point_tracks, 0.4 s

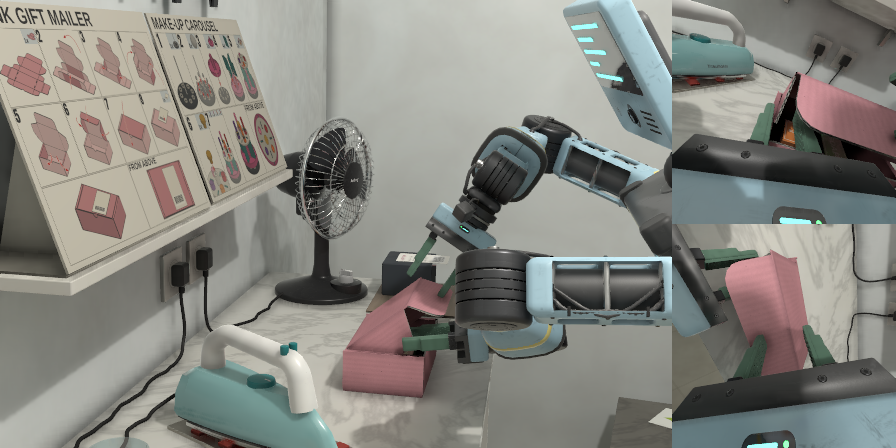R 156 94 1523, -55 82 14, -82 -57 8, 52. L 120 184 1447, -98 10 17, 13 -30 94, 28. Base. Camera 558, 1 -98 -20
0: (468.2, 220.4, 1.506)
1: (444.9, 290.9, 1.520)
2: (409.9, 266.6, 1.527)
10: (485.1, 331.5, 1.427)
11: (410.4, 331.7, 1.469)
12: (408.9, 344.2, 1.424)
base: (0.000, 0.000, 0.000)

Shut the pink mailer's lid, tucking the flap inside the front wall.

0: (467.9, 220.7, 1.507)
1: (444.6, 291.1, 1.521)
2: (409.5, 266.8, 1.527)
10: (502.1, 318.5, 1.358)
11: (432.1, 325.0, 1.437)
12: (424.1, 349.1, 1.368)
